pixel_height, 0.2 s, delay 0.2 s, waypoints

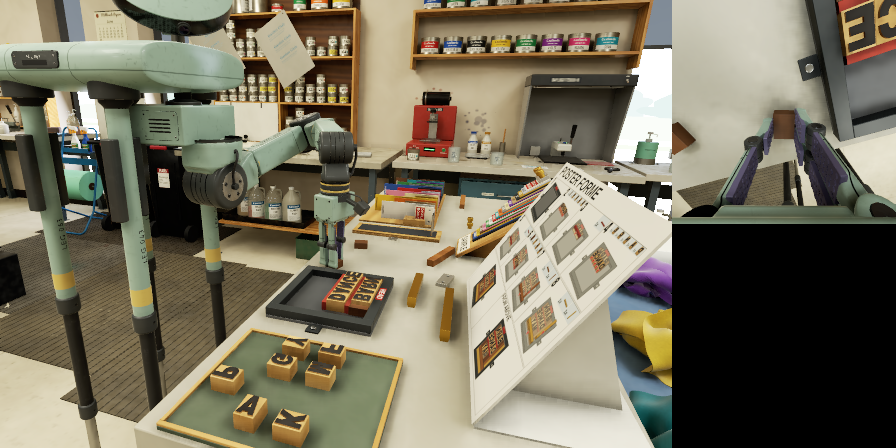R 1 346 884, 0 100 0, -60 0 -80, 26. Base. Camera 365, 0 29 96, 100 -2 0

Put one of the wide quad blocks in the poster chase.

R333251028500500500494 B500500500
